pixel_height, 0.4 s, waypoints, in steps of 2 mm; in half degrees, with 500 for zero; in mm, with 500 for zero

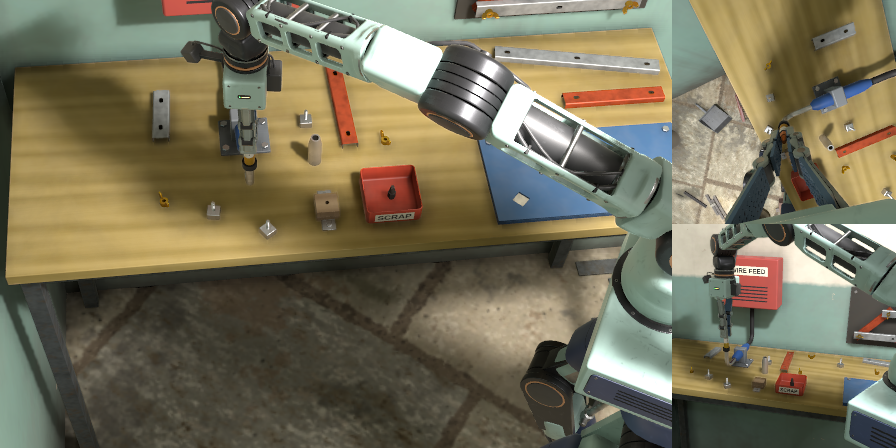R -76 1364 1084, 0 100 0, 2 0 100, 10. Camera 2342, 4 83 56, 100 -4 0

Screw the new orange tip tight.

R247136490500501499515
